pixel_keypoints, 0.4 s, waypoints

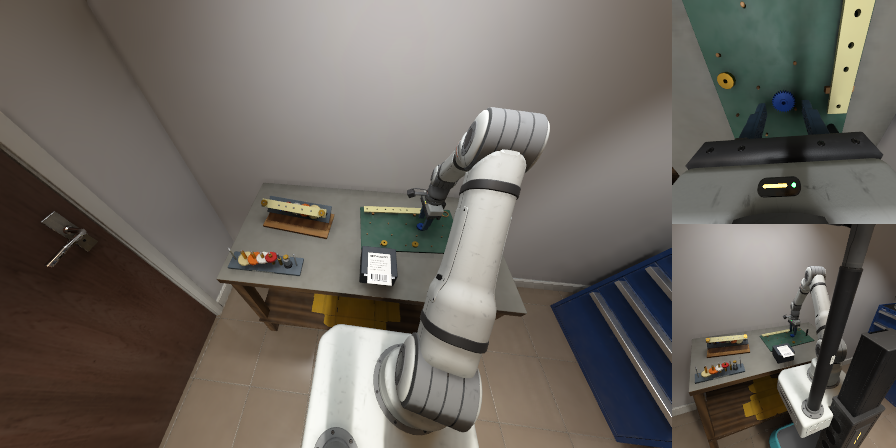R 351 -10 899, 0 64 77, 2 -77 64, 51. Base. Head 8 51. Camera 746, 0 -63 -77

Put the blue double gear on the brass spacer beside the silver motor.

R594470523 B500500500 E500500
